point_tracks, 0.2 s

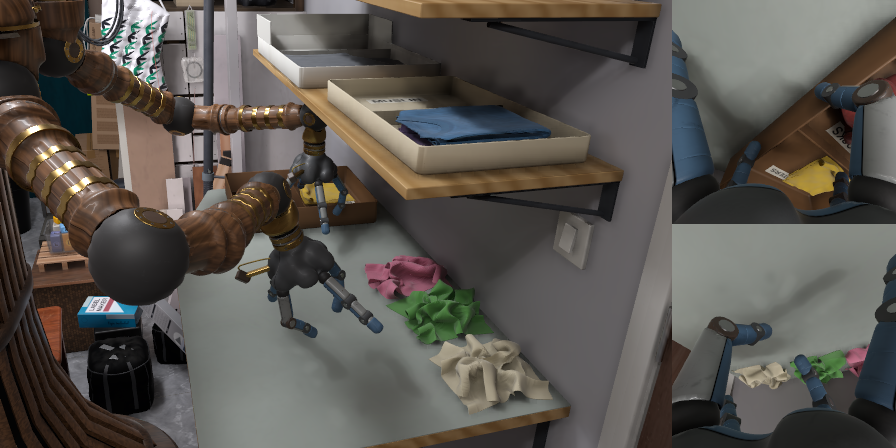R -24 182 1223, 34 82 46, 63 -56 55, 55, tips 0 -37 179, 146 0 157, 0 37 179, -145 0 159. L -67 -35 1774, -4 88 46, -96 9 -26, 120, tips 0 70 179, 146 0 157, 1 -70 179, -146 0 158. Camera 1552, 3 -91 -41
0: (300.3, 267.3, 1.169)
1: (310.2, 328.4, 1.203)
2: (334.5, 304.0, 1.244)
3: (0.000, -0.037, 0.179)
4: (0.146, 0.000, 0.157)
5: (0.000, 0.037, 0.179)
6: (-0.145, 0.000, 0.159)
10: (312.6, 171.4, 1.718)
11: (287.2, 212.6, 1.756)
12: (335.1, 208.5, 1.792)
13: (0.000, 0.070, 0.179)
14: (0.146, 0.000, 0.157)
15: (0.001, -0.070, 0.179)
16: (-0.146, 0.000, 0.158)

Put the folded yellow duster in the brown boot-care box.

5: (0.000, 0.037, 0.178)
6: (-0.146, 0.000, 0.158)
10: (311.1, 169.7, 1.734)
11: (286.0, 210.5, 1.771)
12: (333.4, 206.4, 1.808)
15: (-0.001, -0.070, 0.179)
